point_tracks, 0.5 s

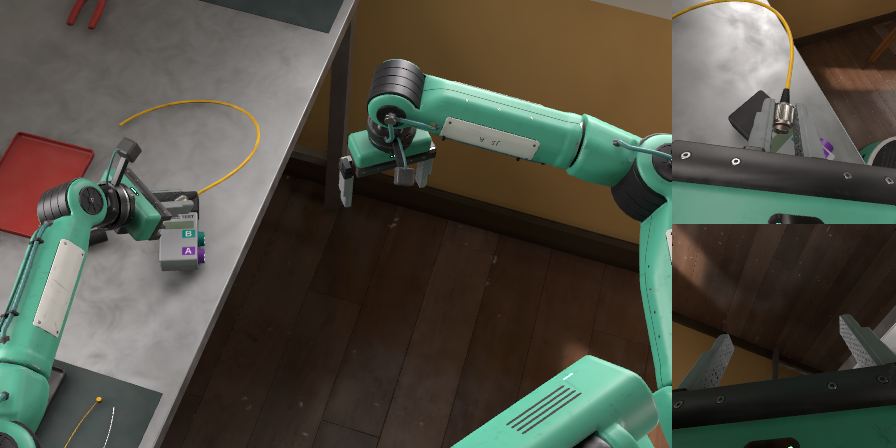R 72 -55 1532, -4 57 82, -94 25 -22, 110. L -240 -35 1551, 57 -7 82, 65 65 -40, 19. Camera 1345, 4 -57 -82
0: (389.5, 135.4, 1.434)
1: (422.9, 176.1, 1.547)
2: (342.5, 197.1, 1.518)
10: (119.4, 203.9, 1.453)
11: (185.5, 208.3, 1.544)
12: (170.3, 191.7, 1.559)

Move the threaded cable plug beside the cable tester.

0: (389.7, 135.5, 1.434)
1: (423.0, 176.2, 1.547)
2: (342.6, 197.1, 1.518)
10: (116.2, 211.8, 1.446)
11: (180.9, 214.1, 1.538)
12: (173.7, 205.3, 1.546)
